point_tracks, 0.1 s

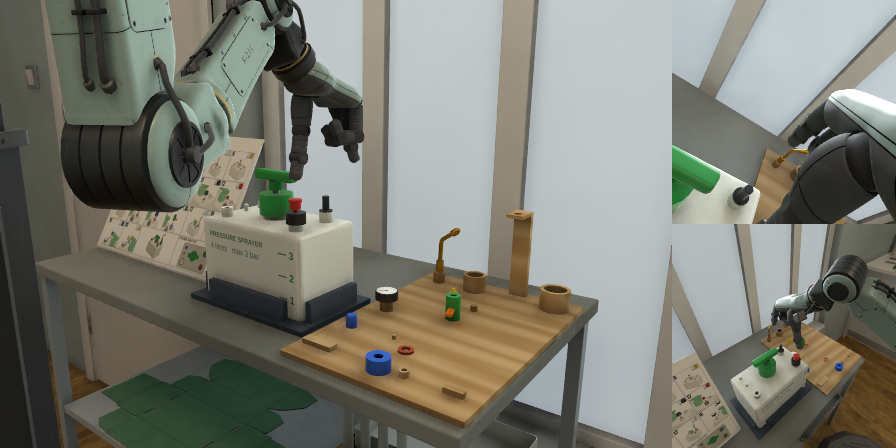R -15 -101 937, 6 94 33, 69 -28 67, 78, tips 20 -11 148, 20 121 149, 8 52 90, -13 49 80. Base. Camera 385, -1 -97 -24
0: (320.5, 83.9, 0.897)
1: (303.6, 166.7, 0.904)
2: (346.5, 154.0, 0.970)
3: (0.020, -0.011, 0.148)
4: (0.020, 0.121, 0.149)
5: (0.008, 0.052, 0.090)
6: (-0.013, 0.049, 0.080)
base: (0.000, 0.000, 0.000)

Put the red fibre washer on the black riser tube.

0: (330.2, 85.3, 0.875)
1: (314.4, 169.0, 0.886)
2: (354.6, 158.6, 0.939)
3: (0.020, 0.000, 0.148)
4: (0.020, 0.112, 0.150)
6: (-0.013, 0.049, 0.079)
